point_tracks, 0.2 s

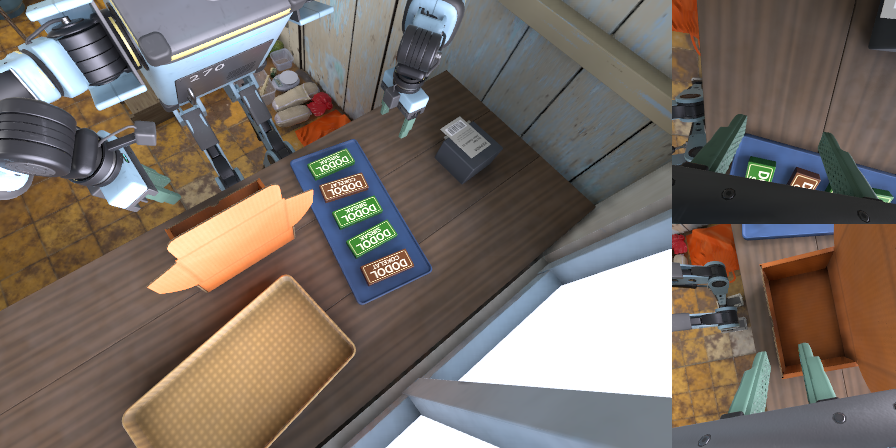R -296 -61 580, 23 17 96, 60 75 -28, 30. L 148 -261 842, -7 40 92, 50 81 -31, 74. Base. Camera 764, 7 -40 -91
0: (103.6, 164.8, 0.466)
1: (158.9, 178.0, 0.588)
2: (172.0, 198.8, 0.573)
10: (405.8, 82.8, 0.732)
11: (403.8, 133.4, 0.827)
12: (383.2, 107.0, 0.856)
base: (0.000, 0.000, 0.000)

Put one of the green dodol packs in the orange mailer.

0: (103.4, 165.2, 0.466)
1: (158.7, 178.3, 0.588)
2: (171.9, 199.0, 0.573)
10: (405.7, 83.0, 0.731)
11: (403.8, 133.5, 0.827)
12: (383.2, 107.1, 0.856)
base: (-0.006, -0.031, -0.003)
